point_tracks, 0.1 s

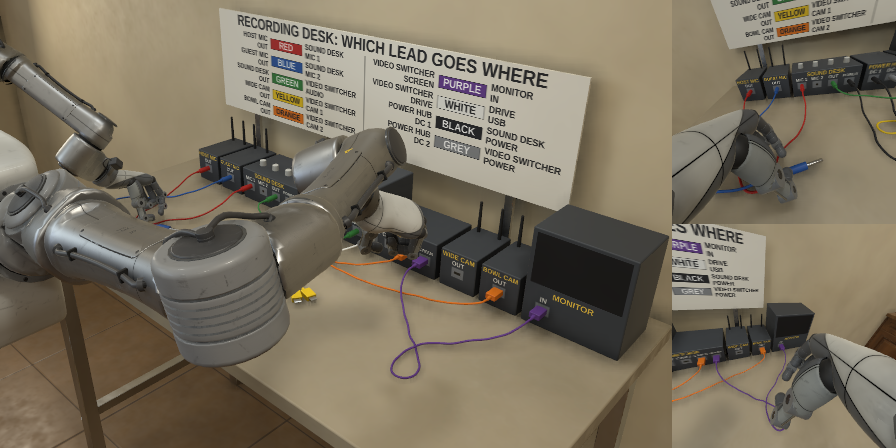R 83 40 1060, -6 62 79, 99 -5 11, 10, tips 17 32 122, 18 69 124, 7 47 80, -11 43 71. L -427 -17 1611, 39 88 27, -37 42 -83, 7, tips 17 -34 122, 19 -68 124, 7 -47 80, -11 -43 71. Base. Camera 1609, 0 -89 -45
0: (398.0, 199.2, 0.966)
1: (378.6, 249.0, 1.059)
2: (397.4, 247.9, 1.062)
3: (0.017, 0.032, 0.122)
4: (0.018, 0.069, 0.124)
5: (0.007, 0.047, 0.080)
6: (-0.011, 0.043, 0.071)
10: (131.9, 170.5, 1.578)
11: (152.4, 218.2, 1.600)
12: (159.1, 213.4, 1.622)
13: (0.017, -0.034, 0.122)
14: (0.019, -0.068, 0.124)
15: (0.007, -0.047, 0.080)
16: (-0.011, -0.043, 0.071)
base: (0.000, 0.000, 0.000)

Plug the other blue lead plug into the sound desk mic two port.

0: (397.9, 199.2, 0.966)
1: (378.7, 249.0, 1.059)
2: (397.4, 247.9, 1.062)
6: (-0.011, 0.043, 0.072)
10: (132.1, 171.1, 1.579)
11: (152.6, 218.7, 1.601)
12: (159.3, 214.0, 1.623)
13: (0.018, -0.035, 0.122)
14: (0.018, -0.068, 0.124)
15: (0.006, -0.047, 0.079)
16: (-0.011, -0.044, 0.070)
